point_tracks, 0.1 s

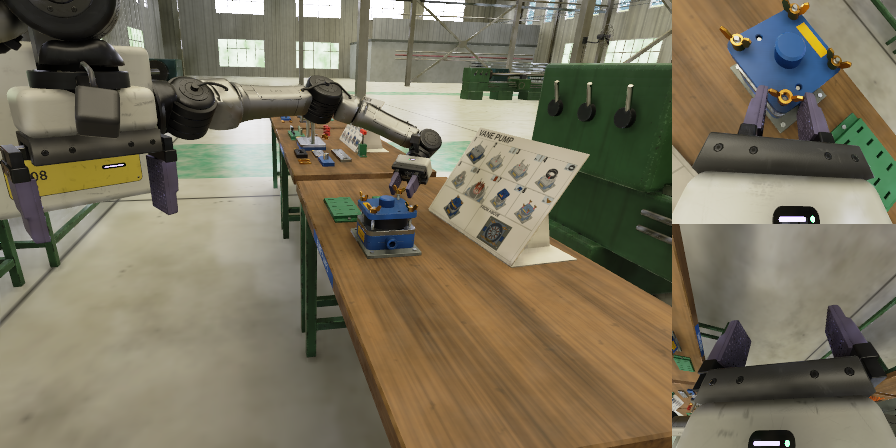R -206 -13 369, -2 93 36, -72 23 -66, 94. L 176 -94 1113, -46 76 -45, -84 -21 51, 38. Camera 1256, 2 -93 -36
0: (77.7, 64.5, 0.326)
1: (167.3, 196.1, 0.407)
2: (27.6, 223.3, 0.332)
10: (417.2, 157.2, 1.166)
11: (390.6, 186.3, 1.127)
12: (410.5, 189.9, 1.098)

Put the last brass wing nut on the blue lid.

0: (77.5, 64.5, 0.326)
1: (167.1, 196.1, 0.407)
2: (27.4, 223.3, 0.332)
10: (417.2, 158.9, 1.168)
11: (391.9, 187.8, 1.126)
12: (408.5, 191.0, 1.101)
